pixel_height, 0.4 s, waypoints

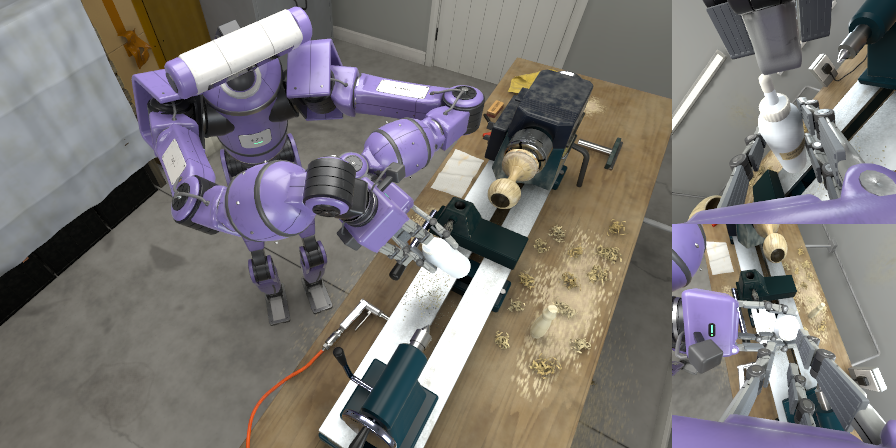R 94 674 480, 53 83 19, 49 -11 -87, 24. L 165 760 510, 70 31 -64, -68 55 -48, 50. Camera 1050, -4 79 61, 100 6 0

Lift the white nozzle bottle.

R413244356501502499500 L437251289500501500496
